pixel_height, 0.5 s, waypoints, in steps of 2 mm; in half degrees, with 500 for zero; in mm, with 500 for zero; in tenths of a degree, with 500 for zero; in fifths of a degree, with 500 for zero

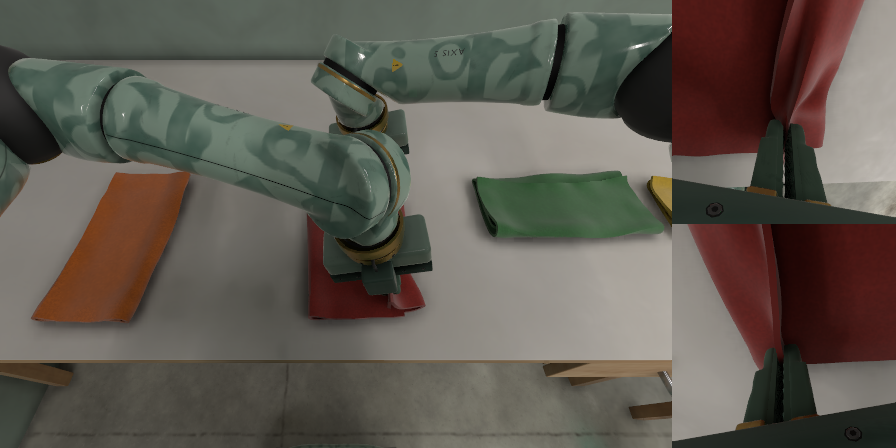R 75 385 384, 28 94 19, -96 27 5, 3. L 72 385 175, 28 96 0, 96 -28 0, 4. Base. Head 0 54. Camera 1226, 0 81 58, 100 0 0

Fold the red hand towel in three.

R374180412500501493498 L384289412500500493498 B500500500 E500501
